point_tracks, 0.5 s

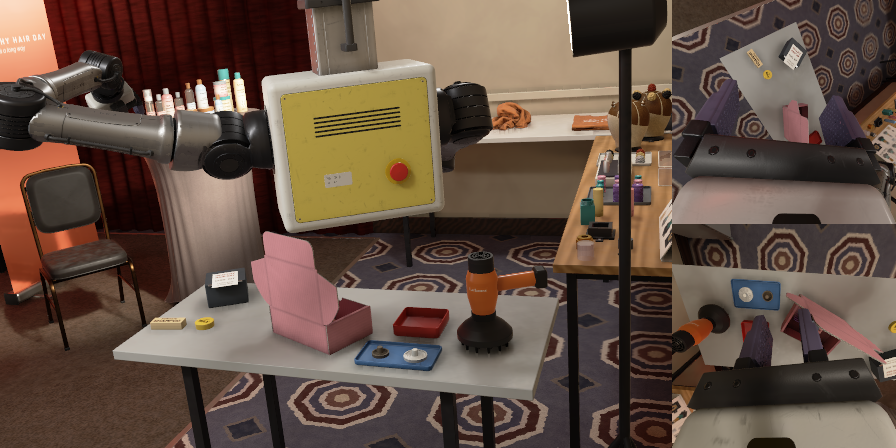R -26 -40 1696, 5 100 -2, -98 6 17, 32. L -508 -238 1764, -1 54 84, 79 -52 34, 94. Base. Camera 830, -11 -95 -28
0: (320.5, 152.0, 1.699)
1: (334.8, 204.3, 1.691)
2: (312.0, 205.8, 1.700)
10: (105.3, 86.0, 1.662)
11: (139.4, 109.9, 1.783)
12: (96.5, 133.0, 1.744)
base: (0.000, 0.000, 0.000)

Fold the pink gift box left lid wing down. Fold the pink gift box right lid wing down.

0: (320.6, 152.0, 1.699)
1: (334.9, 204.3, 1.691)
2: (312.1, 205.8, 1.700)
10: (128.5, 148.2, 1.756)
11: (163.0, 176.0, 1.861)
12: (127.5, 201.9, 1.802)
